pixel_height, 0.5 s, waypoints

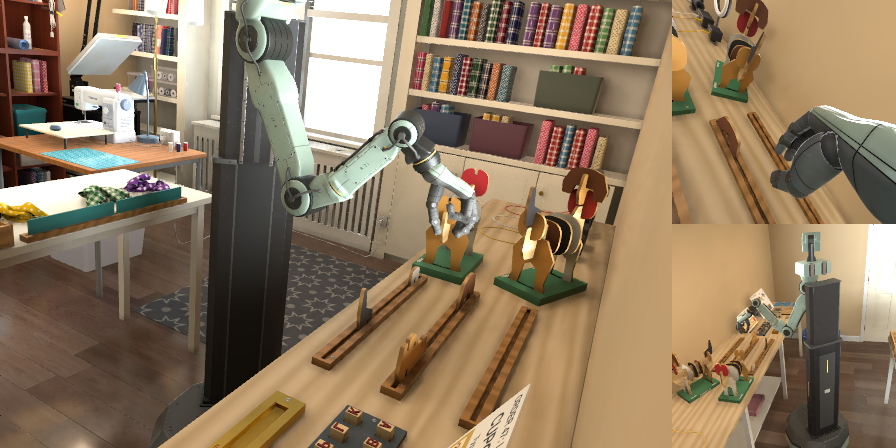R 309 375 1203, 5 100 -2, 100 -5 -1, 26, tips 19 34 149, 31 79 150, 9 79 150, -13 49 80. Base. Camera 632, 3 31 95, 99 -11 0

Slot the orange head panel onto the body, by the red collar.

R427281187518539499501t500500500i500500500m500500500r500500500 B500500500
